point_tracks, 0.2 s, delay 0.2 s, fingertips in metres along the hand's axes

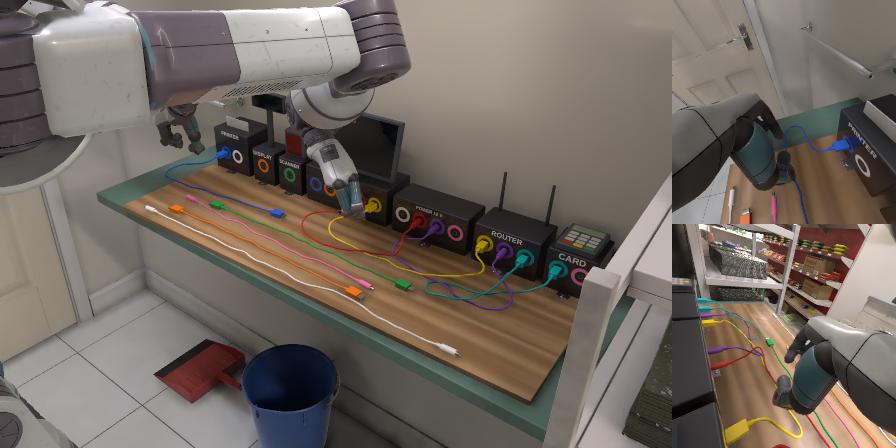R 48 -18 1282, 34 86 39, 9 38 -92, 13, tips 24 35 133, 26 82 135, 9 55 93. L -375 -184 1536, 14 70 70, 84 28 -45, 13, tips 24 -35 133, 26 -82 135, 9 -54 93. Base. Camera 730, 0 -86 -51
0: (338.3, 163.1, 1.235)
1: (356.8, 211.6, 1.297)
2: (358.7, 217.4, 1.266)
3 thumb: (0.024, 0.035, 0.133)
4 index: (0.026, 0.082, 0.135)
5 middle: (0.009, 0.055, 0.093)
10: (169.7, 109.5, 1.453)
11: (190.3, 150.9, 1.529)
12: (180.6, 147.9, 1.544)
13 thumb: (0.024, -0.035, 0.133)
14 index: (0.026, -0.082, 0.135)
15 middle: (0.009, -0.054, 0.093)
base: (0.000, 0.000, 0.000)

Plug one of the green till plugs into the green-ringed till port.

0: (350.1, 171.5, 1.204)
1: (368.9, 222.5, 1.259)
2: (366.2, 229.2, 1.230)
3 thumb: (0.024, 0.034, 0.133)
4 index: (0.025, 0.083, 0.135)
10: (169.7, 109.9, 1.453)
11: (190.2, 151.3, 1.529)
12: (180.4, 148.3, 1.544)
13 thumb: (0.024, -0.034, 0.133)
14 index: (0.026, -0.082, 0.136)
